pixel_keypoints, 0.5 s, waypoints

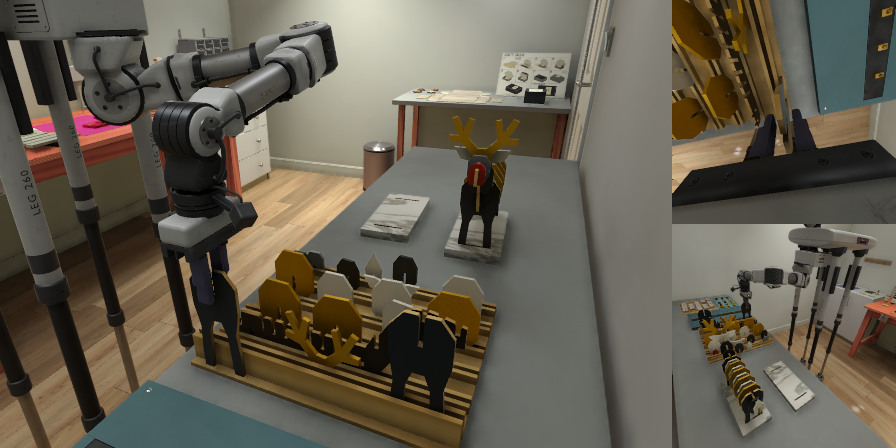R -172 91 634, 2 91 41, -42 38 -82, 23. Base. Camera 493, -2 -91 -41

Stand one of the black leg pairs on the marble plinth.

R365472497382585482372595512 B500500500
